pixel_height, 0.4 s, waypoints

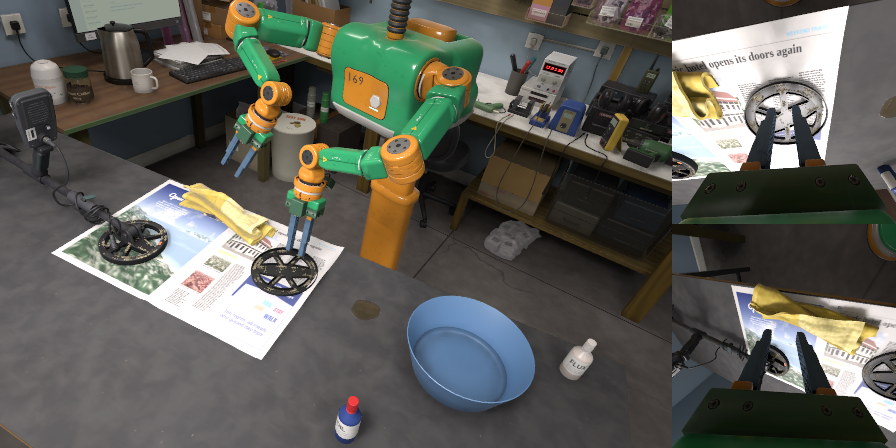R -197 579 937, -46 89 3, 78 42 -47, 36. L -20 678 763, -12 97 -21, 87 0 -49, 23. Camera 721, 7 61 79, 99 -11 0

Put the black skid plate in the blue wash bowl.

L295248038500500500500
